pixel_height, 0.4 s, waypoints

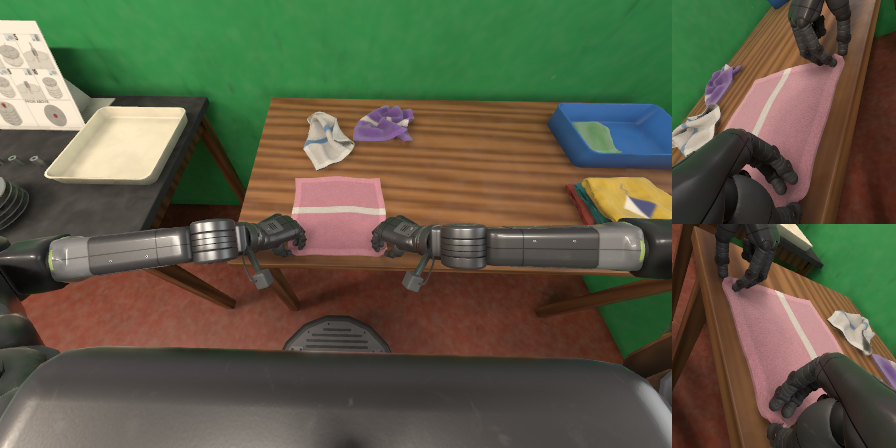R 120 548 243, -5 100 5, -69 -7 72, 11, tips 15 34 124, 24 59 126, 7 60 126, -10 40 66, -21 39 60. L -109 548 247, 5 100 5, -72 8 -69, 15, tips 15 -31 125, 24 -62 126, 7 -59 126, -10 -41 66, -21 -39 60. Base. Camera 565, 0 87 50, 100 0 0

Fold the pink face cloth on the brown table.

R383249015500500500489t500509500i500490499m499490499r500500500l501500499 L292248015500500500486t500492500i499514498m500510499r500500500l500500500 B500500500
